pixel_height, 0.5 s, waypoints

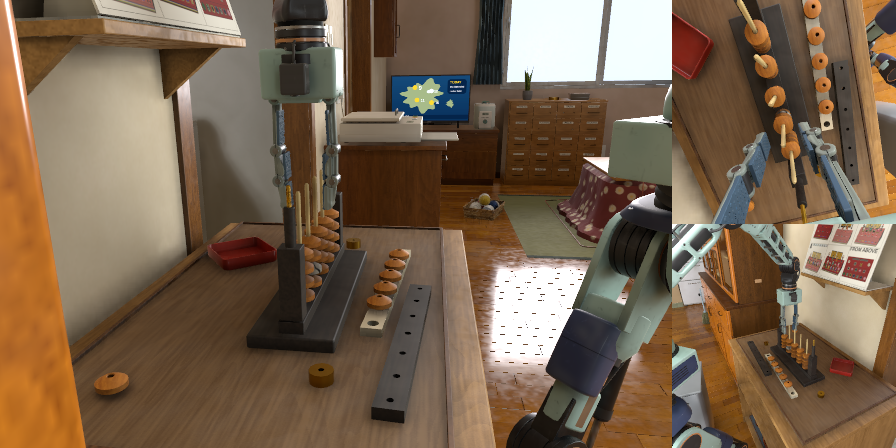R -41 158 718, 1 100 1, 98 -1 -18, 44. Base. Camera 339, 0 27 96, 100 2 0

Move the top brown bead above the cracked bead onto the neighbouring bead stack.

R307232123500499501500 B500500500
